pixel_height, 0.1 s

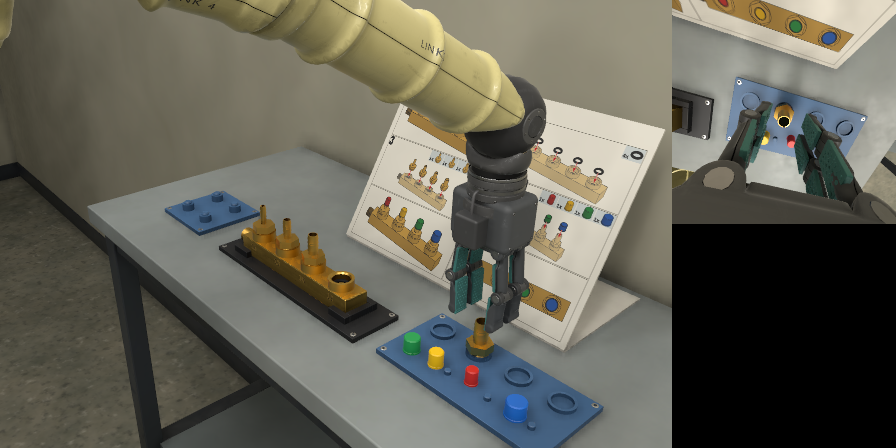R 178 451 691, 1 100 1, 64 0 -77, 42. Camera 537, 0 45 89, 100 0 0

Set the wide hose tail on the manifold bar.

R483307078
